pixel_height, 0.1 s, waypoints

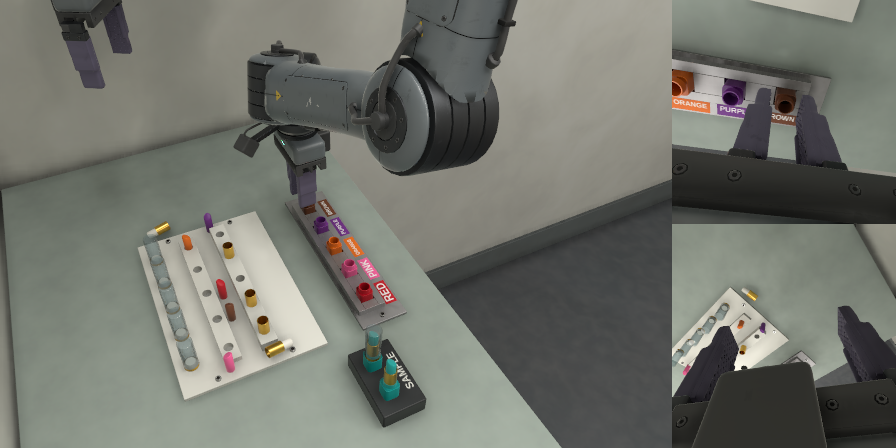R -340 404 781, 0 100 0, 11 0 99, 94. L -63 610 725, 1 100 1, -42 0 91, 25. Base. Camera 668, -1 69 73, 100 1 0

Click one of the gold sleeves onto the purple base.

R106061264 L268204074498500500500 B500500500
